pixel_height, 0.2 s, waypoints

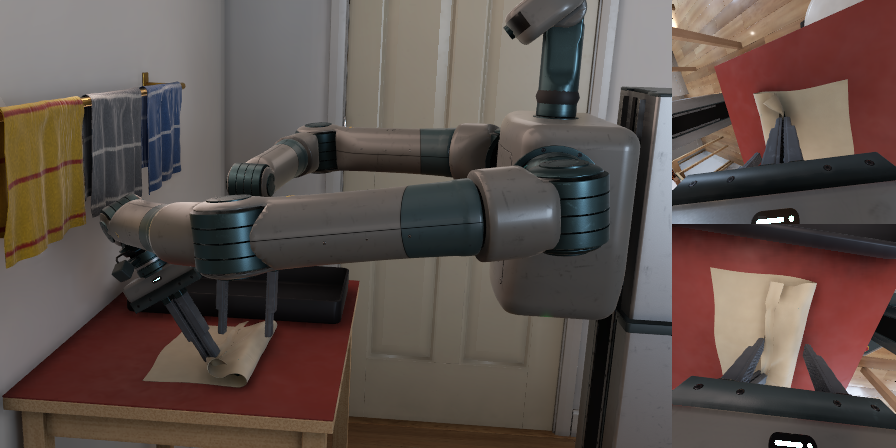R -145 494 1270, -1 99 -14, 99 0 -10, 73. L -196 506 1187, 53 85 -6, -84 53 9, 2. Base. Camera 539, 1 23 97, 100 -3 0

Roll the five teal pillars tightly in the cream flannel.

R245328043500500500500 L208350033500500500503 B500500500
